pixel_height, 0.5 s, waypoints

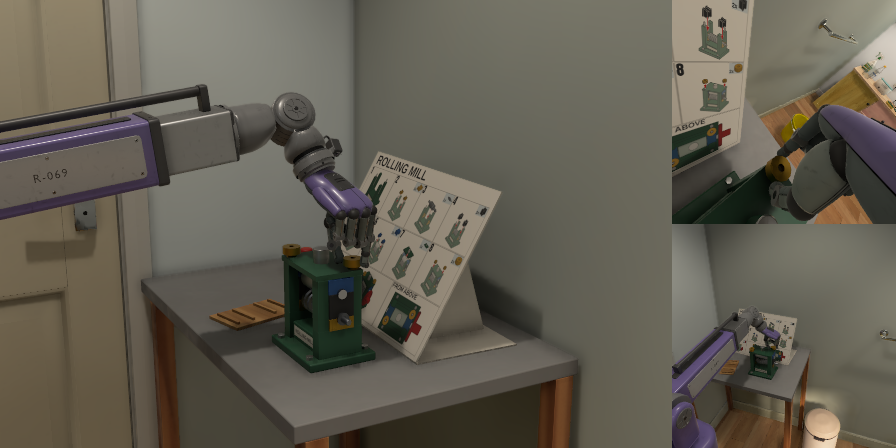R 23 388 1328, 0 100 0, 76 0 -65, 9, tips 9 27 121, 17 68 123, 7 32 70, -8 29 64, -17 31 56. Base. Camera 555, 0 25 97, 100 1 0

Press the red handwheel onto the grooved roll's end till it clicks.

R352241190500500500522t506486500i498515499m500504516r499501510l500499509 B500500500
